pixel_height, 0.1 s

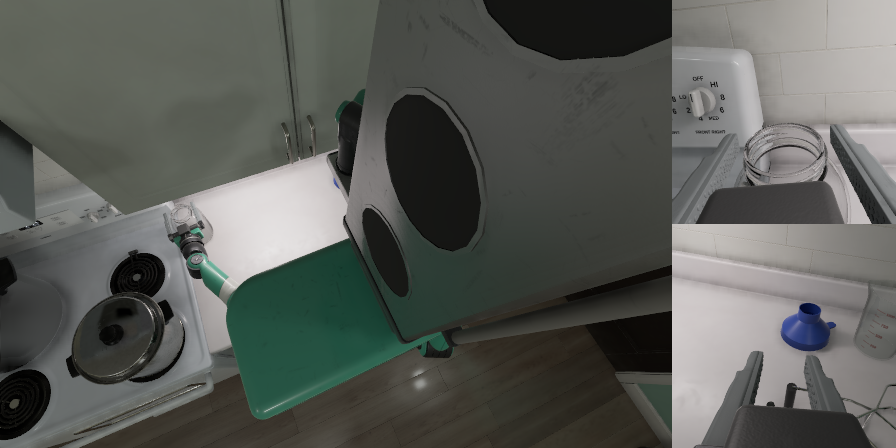R 187 994 488, -49 41 77, 84 0 54, 36. L -494 987 481, -48 21 85, 87 0 50, 80. Base. Camera 1181, 4 91 41, 100 -4 0

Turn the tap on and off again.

L179210194500500500460 B500500500
